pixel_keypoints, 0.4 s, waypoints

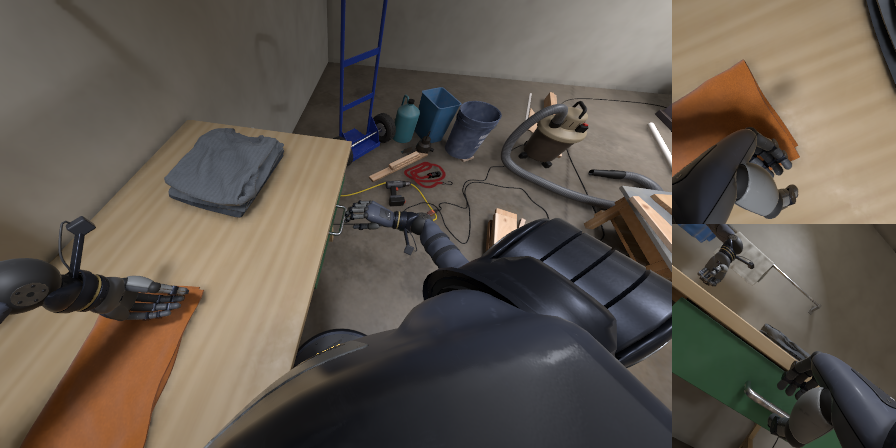R 55 -4 766, -75 20 63, -62 -53 -57, 32, tips 15 23 124, 21 70 125, 4 70 125, -13 71 122, -28 73 109. L -347 151 496, 76 24 60, 65 -33 -69, 20, tips 15 -30 124, 21 -64 125, 4 -65 125, -12 -65 122, -27 -67 109. Base. Head -28 57. Camera 1378, 0 -54 -84

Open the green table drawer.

R534489533510507533501493527t500500500i500500500m500500500r500500500l500500500 L269594500345598495342601504t500500500i500500501m500499500r500500500l500500500
